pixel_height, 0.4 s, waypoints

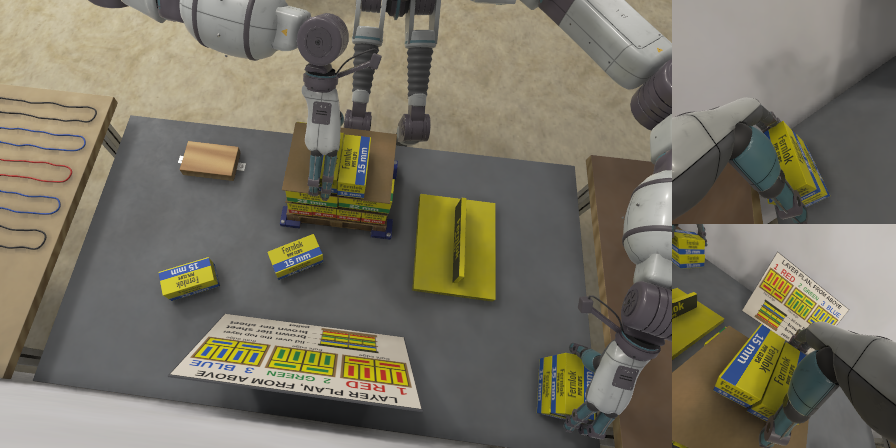R -14 820 485, -2 100 0, -12 0 -99, 119, tips 22 -21 149, 30 143 146, 6 135 152. L 490 933 25, -1 100 -2, 21 2 98, 119, tips 20 21 149, 30 -132 153, 6 -121 155. Camera 1037, 1 93 38, 100 -1 0

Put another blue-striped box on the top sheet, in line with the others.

R319152263500505500500t500497497i500502497m500504497 L573386102501500500489t502460508i499522506m500509500
